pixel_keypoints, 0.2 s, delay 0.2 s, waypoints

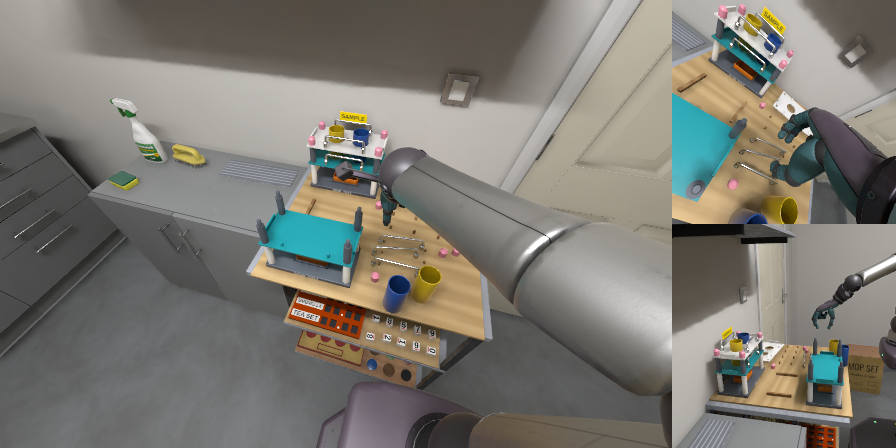R 123 -27 617, 1 64 77, 30 -74 61, 38, tips 15 20 124, 23 73 125, 7 73 125, -10 41 65, -22 39 59. Base. Camera 1517, 0 -66 -75

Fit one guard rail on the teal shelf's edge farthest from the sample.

R560421500550493503554471496t500500500i500500500m501501500r500500500l500500499 B500444501
